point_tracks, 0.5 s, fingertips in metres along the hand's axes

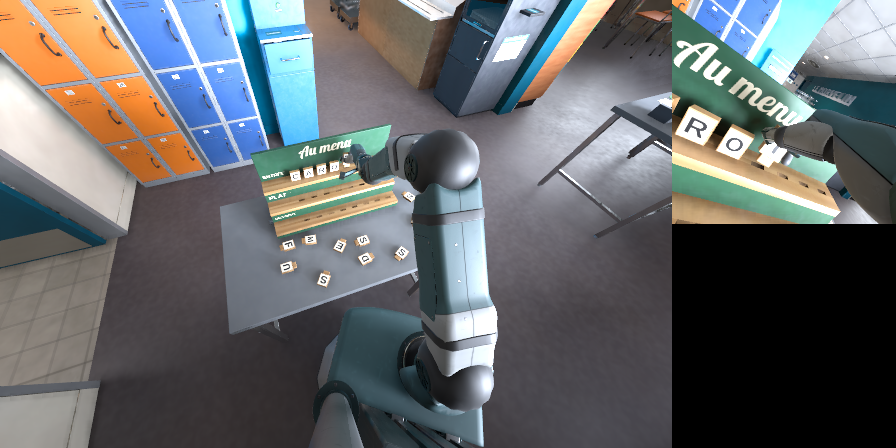R 60 -245 894, -17 12 98, -3 -99 12, 0, tips 54 61 109, 21 42 64, 5 54 120. Base. Head 16 58. Camera 828, 0 -54 -84
0: (358.3, 148.2, 0.777)
1: (350.2, 164.0, 0.893)
2: (350.0, 159.2, 0.896)
3 thumb: (0.054, 0.061, 0.109)
4 index: (0.021, 0.042, 0.064)
5 middle: (0.005, 0.054, 0.120)
base: (0.000, 0.000, 0.000)
head: (0.283, 1.005)

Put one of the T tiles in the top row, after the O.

0: (356.3, 144.2, 0.802)
1: (348.9, 163.8, 0.914)
2: (348.7, 159.5, 0.919)
3 thumb: (0.047, 0.066, 0.108)
5 middle: (0.006, 0.053, 0.120)
head: (0.281, 1.005)
